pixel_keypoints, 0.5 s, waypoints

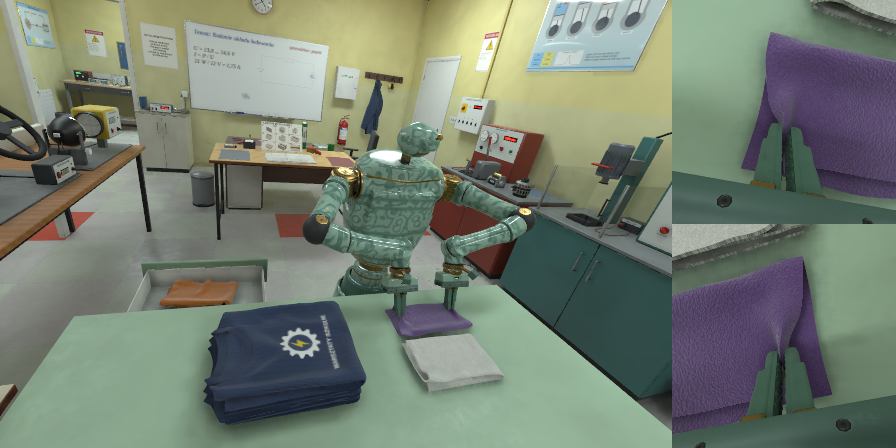R 215 297 1005, 1 100 5, -96 2 -27, 5. L 406 292 1070, -6 100 7, -95 -3 -30, 6. Base. Camera 1459, 13 -90 -41

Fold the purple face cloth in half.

R561577498566629500554632495 L616570502609619500619619505 B500500500
